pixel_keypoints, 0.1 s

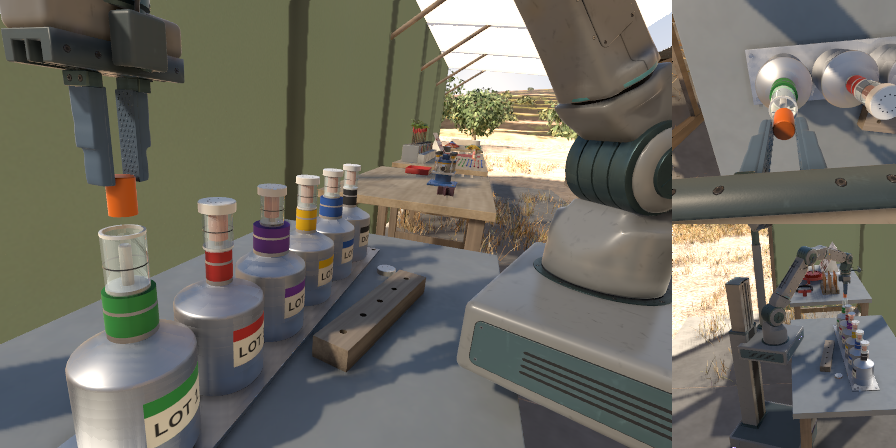R -181 -46 300, -7 96 27, 36 -23 90, 22. Base. Camera 338, 6 -96 -27

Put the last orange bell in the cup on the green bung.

R267187506262429513302422499 B500500500
